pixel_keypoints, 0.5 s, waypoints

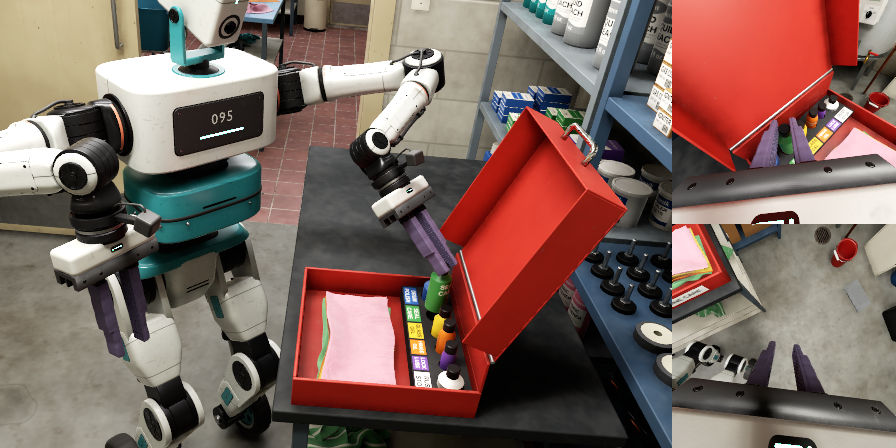R -294 163 859, 6 91 42, -57 37 -73, 32. L 203 76 1128, 54 84 -3, -60 36 -71, 21. Base. Camera 780, 9 -86 -51

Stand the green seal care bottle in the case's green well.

R275559500 L575486505607572508615560504 B500500500
